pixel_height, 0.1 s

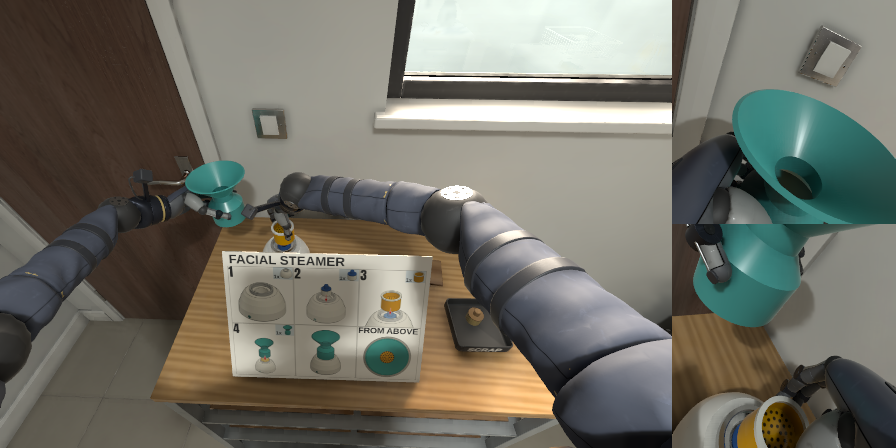R -142 574 557, 0 100 0, -51 0 86, 49, tips 15 15 124, 24 79 125, 7 79 125, -10 43 56, -22 42 51. L -267 492 559, 87 48 10, 11 0 -99, 72, tips 16 -6 124, 20 -93 125, 4 -94 125, -13 -94 121, -28 -90 109. Base. Head -12 45. Camera 729, 0 71 71, 100 0 0

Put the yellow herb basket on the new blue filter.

R280228153500500500485t501518497i499490498m500491498r500500500l501500500 L228204237500500500485t501452488i499529498m501516498r501508500 B500500500 E500499
